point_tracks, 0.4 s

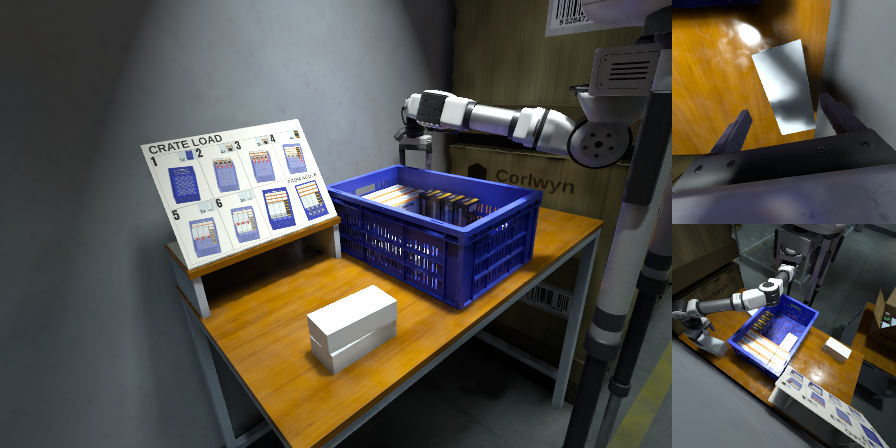R 300 -211 1363, 9 92 38, -75 -19 64, 96. Base. Camera 1327, -9 -92 -39
0: (414.1, 135.2, 1.317)
1: (428.4, 168.7, 1.326)
2: (401.2, 166.0, 1.400)
base: (0.000, 0.000, 0.000)

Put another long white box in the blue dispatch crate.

0: (414.3, 141.7, 1.338)
1: (428.3, 174.6, 1.349)
2: (400.8, 171.7, 1.419)
